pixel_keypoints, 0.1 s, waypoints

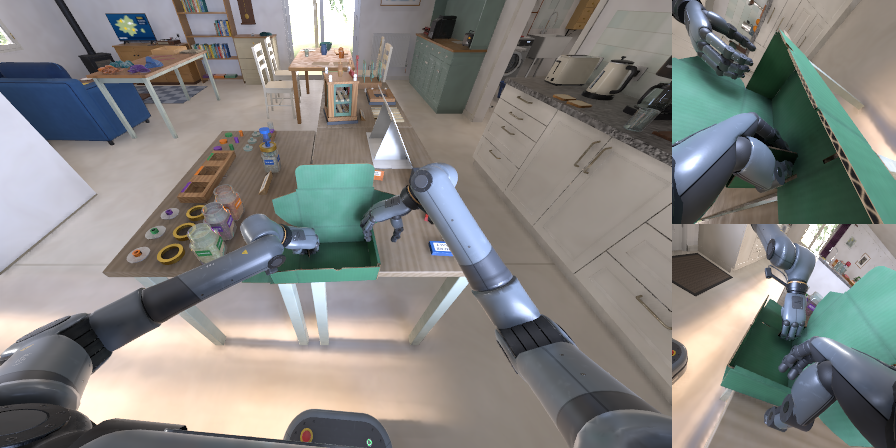R 131 35 651, 2 71 71, -98 -11 14, 54, tips 17 10 124, 27 82 125, 6 81 125, -16 81 121. L -96 88 730, -8 41 91, -95 24 -19, 0, tips 18 -42 121, 24 -57 123, 6 -55 124, -13 -53 121. Base. Head 4 45. Camera 1421, 0 -70 -71

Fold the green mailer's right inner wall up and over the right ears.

R549467516553513523535514507t500511500i499490500m500491500r501491500 L467525516465545512471542513t503482491i499512495m500506497r500503499 B500500499 E496504
